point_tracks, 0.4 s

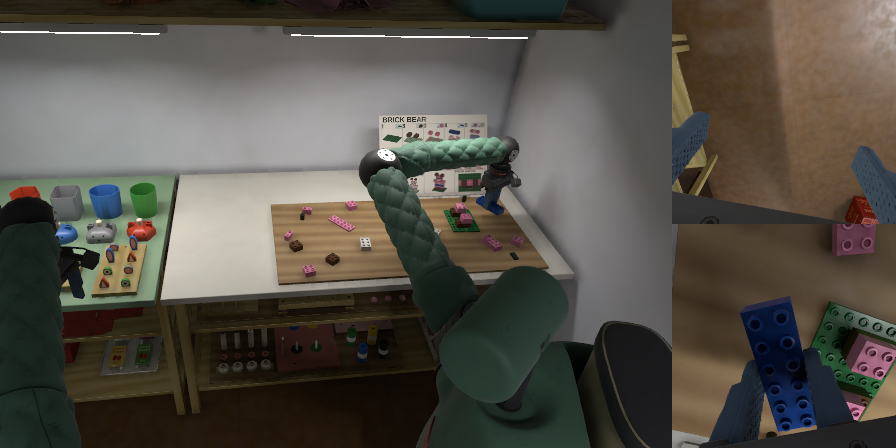R 528 -69 1829, -6 81 58, -78 33 -53, 31. L -516 168 998, -5 81 58, -18 56 -81, 110. Base. Camera 1071, 6 -81 -58
0: (497.4, 172.5, 1.759)
1: (493.9, 200.6, 1.842)
2: (484.5, 205.1, 1.816)
10: (41.7, 263.4, 0.928)
11: (36.6, 338.5, 0.945)
12: (78.4, 289.8, 1.050)
base: (0.000, 0.000, 0.000)

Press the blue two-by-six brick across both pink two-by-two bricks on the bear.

0: (484.5, 167.2, 1.753)
1: (481.7, 196.9, 1.830)
2: (471.6, 198.8, 1.816)
10: (41.8, 263.3, 0.928)
11: (36.7, 338.4, 0.945)
12: (78.5, 289.7, 1.050)
